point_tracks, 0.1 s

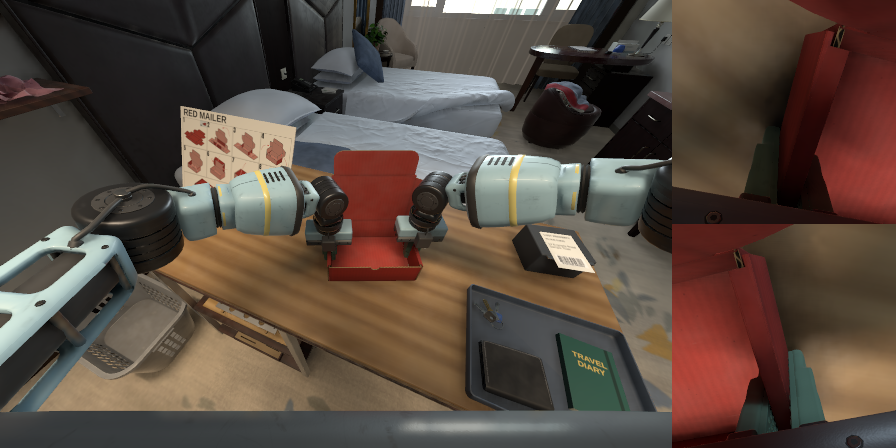R 203 78 616, 0 69 73, 100 -1 1, 10. L -17 86 623, 1 68 73, 100 -1 1, 9. Base. Head 0 47. Camera 529, 0 -68 -73
0: (421.1, 221.2, 0.529)
1: (403.6, 251.4, 0.616)
2: (414.3, 251.3, 0.616)
10: (327.7, 224.9, 0.536)
11: (334.2, 253.9, 0.624)
12: (323.7, 254.0, 0.623)
base: (0.000, 0.000, 0.000)
head: (0.000, 0.819)

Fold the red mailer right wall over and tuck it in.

0: (420.0, 225.0, 0.539)
1: (403.4, 254.4, 0.626)
2: (413.4, 254.3, 0.626)
10: (327.2, 226.8, 0.541)
11: (333.6, 255.5, 0.629)
12: (323.7, 255.7, 0.629)
